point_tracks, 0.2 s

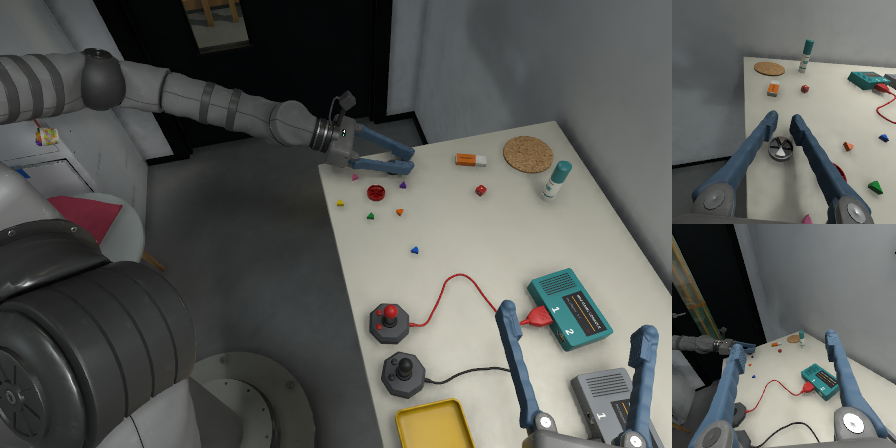R 252 109 477, 22 -79 58, 98 16 -16, 124. L 141 -128 910, 95 25 18, -12 83 -54, 20. Camera 727, -5 -54 -84
0: (583.7, 447.2, 0.408)
1: (502.3, 313.1, 0.489)
2: (645.7, 339.3, 0.466)
10: (348.6, 142.8, 0.888)
11: (404.3, 167.1, 0.899)
12: (405.1, 152.2, 0.921)

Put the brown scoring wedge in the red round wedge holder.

10: (348.7, 145.7, 0.895)
11: (404.1, 169.7, 0.906)
12: (404.7, 154.8, 0.927)
